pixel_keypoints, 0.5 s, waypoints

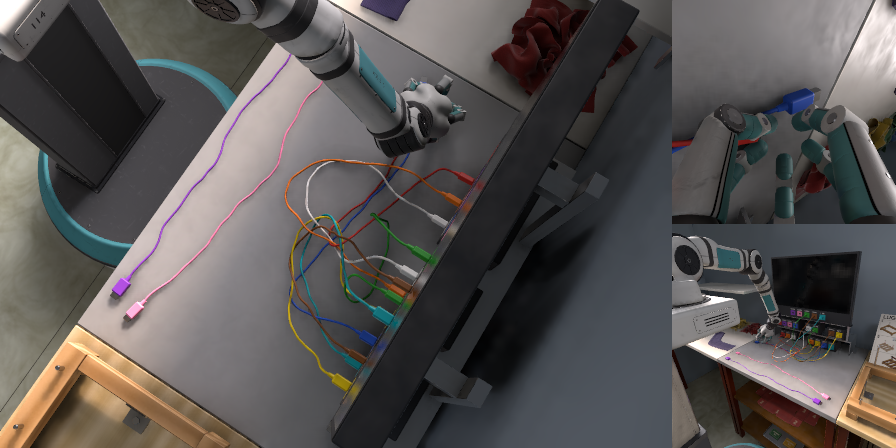R 188 -226 1333, 34 -32 88, 85 -30 -44, 35, tips 0 -24 146, 25 -8 147, 16 22 147, -15 21 147, -24 -8 146. Base. Camera 1274, 1 -22 -98

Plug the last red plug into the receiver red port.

R574355498575344499604327498t500494502i500500500m500500500r501499500l497498502 B500500500
